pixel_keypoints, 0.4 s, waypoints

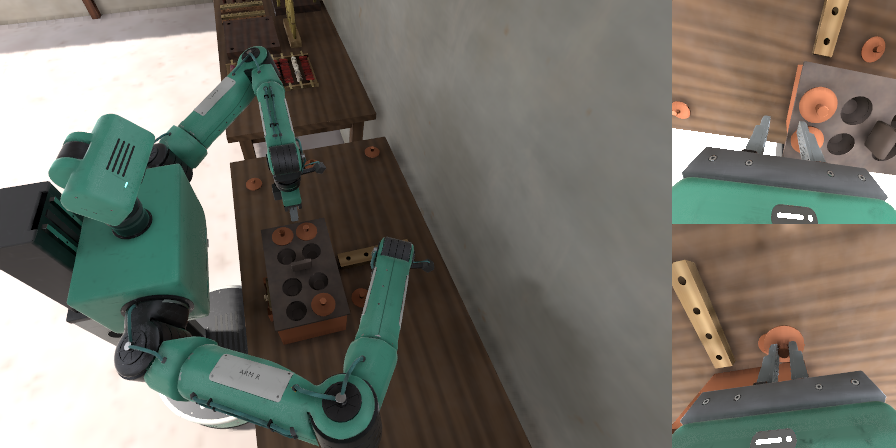R 137 186 968, 1 56 83, 23 81 -55, 15. L -126 -39 1019, 0 57 82, 23 80 -55, 40. Base. Camera 1788, 0 -56 -83

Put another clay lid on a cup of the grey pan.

R508540397506568406509582410 L465399624469449614466429611 B500500500
